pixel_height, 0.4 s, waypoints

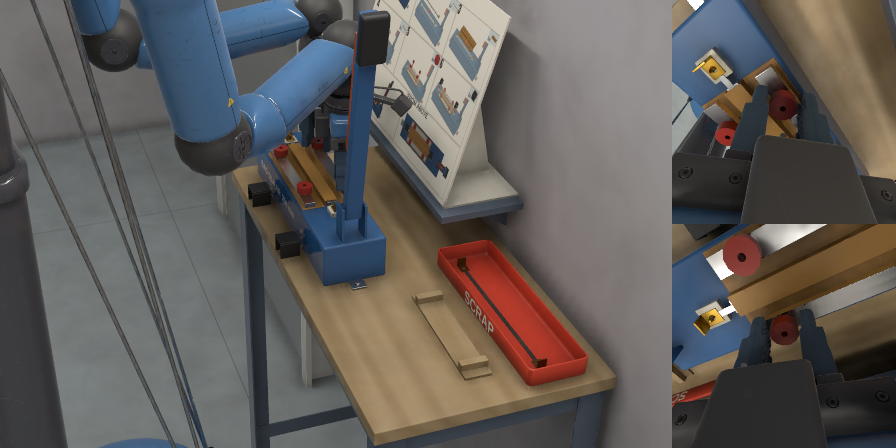R 16 877 1538, 0 100 0, -8 0 100, 29. L -26 875 1660, -1 100 0, 90 1 -43, 29. Base. Camera 974, 0 53 85, 100 0 0

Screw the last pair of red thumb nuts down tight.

R343176098500500500484 L317139099500500500485 B500500500
